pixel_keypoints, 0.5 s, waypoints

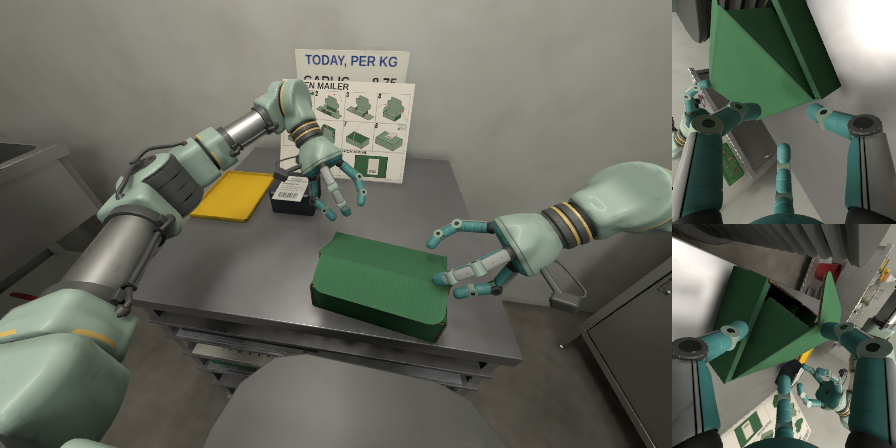R 181 77 410, -77 45 45, -61 -74 -30, 90, tips 0 -53 146, 45 28 147, -45 26 146. L 20 -33 516, 47 88 8, -74 34 58, 60, tips 0 38 146, 33 -19 147, -33 -19 147. Base. Head 11 41. Camera 1302, 0 -75 -66

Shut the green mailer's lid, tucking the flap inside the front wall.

R689523500623600499592535502t500500500i501495500m499501500 L524387504530467564549471530t500500500i500500500m500500500 B500500501
